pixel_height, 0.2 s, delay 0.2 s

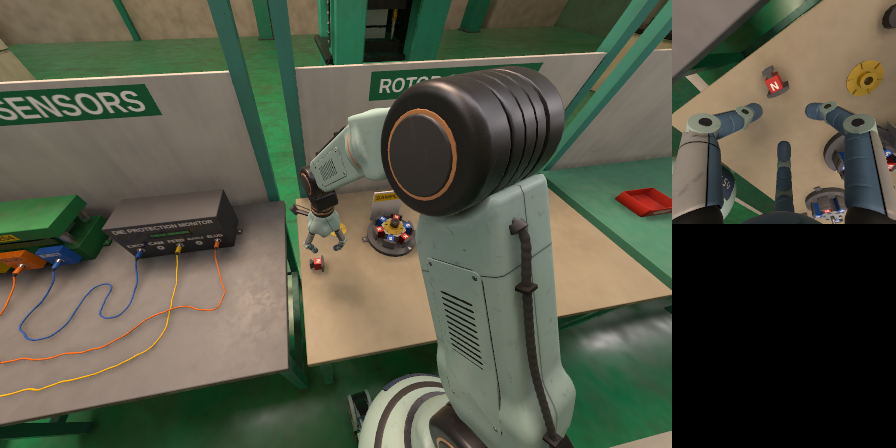R -34 567 409, 0 100 1, 79 0 62, 56, tips 0 -36 146, 31 18 146, -31 18 146. Base. Camera 700, 0 76 65, 100 0 0

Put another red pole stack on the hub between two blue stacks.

R320253080500454500501i500500500m500500500 B500500500
